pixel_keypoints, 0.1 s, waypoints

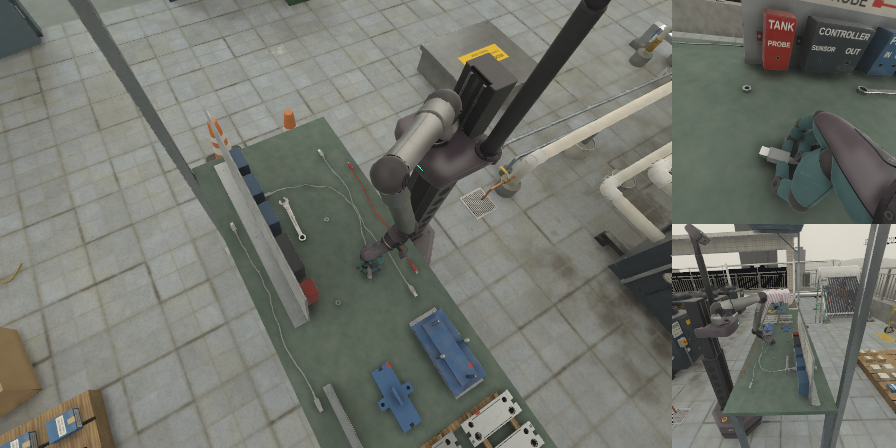R 124 182 1277, -6 79 61, -100 -1 -8, 3, tips 18 33 106, 19 59 108, 7 43 69, -10 40 61, -21 40 55. Base. Camera 1227, 5 -43 -90

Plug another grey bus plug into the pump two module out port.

R536532487533568487530568488t501507496i501492495m500500496r500501496l500501497 B500500500
